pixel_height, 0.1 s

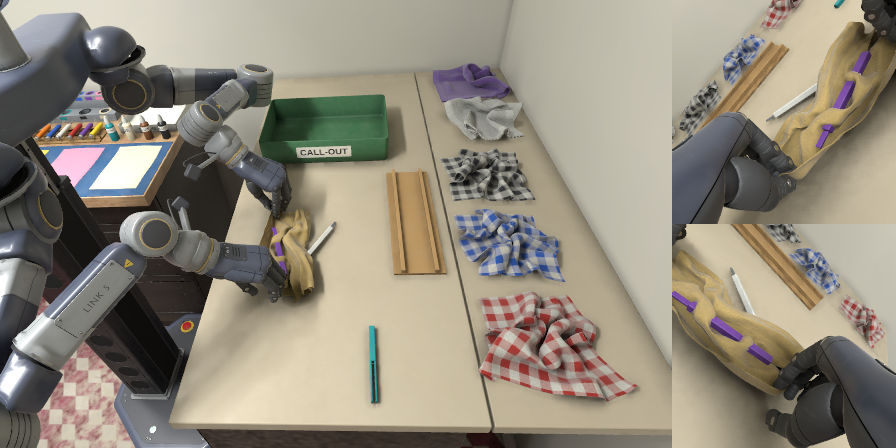R -180 611 472, 8 100 2, 97 -8 24, 18, tips 15 30 125, 21 64 126, 4 63 126, -13 64 122, -27 66 109. L -176 609 681, 9 100 2, -94 8 32, 0, tips 13 -43 124, 21 -50 126, 5 -50 127, -12 -47 121, -28 -49 109. Base. Camera 641, -5 70 72, 100 7 0

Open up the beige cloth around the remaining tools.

R260283040500500500499t500500500i500500500m500500500r500499500l500500500 L275209033499501501500t507464479i497522488m500513492r500499500l500499500
